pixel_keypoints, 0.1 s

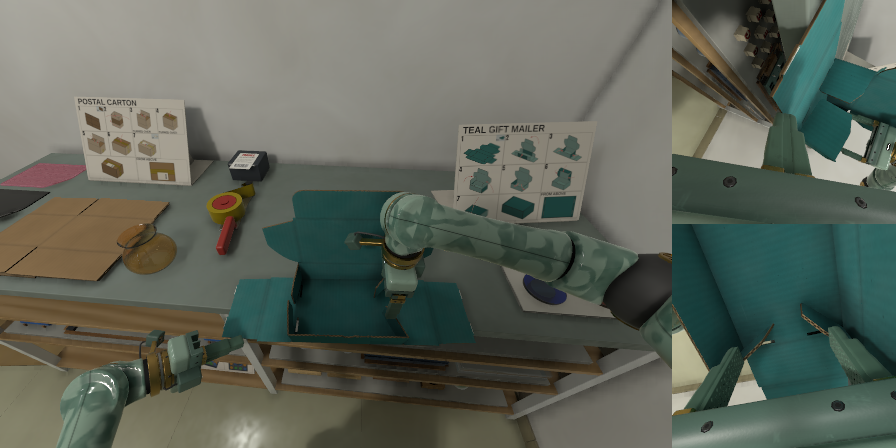R 111 141 528, -1 71 70, 5 -70 71, 87. L -210 252 534, 76 -7 65, 34 -81 -48, 0. Base. Head 5 43. Camera 1392, 0 -73 -68

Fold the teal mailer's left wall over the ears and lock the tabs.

R561546524554637514548566522 L342707541405669538404677537
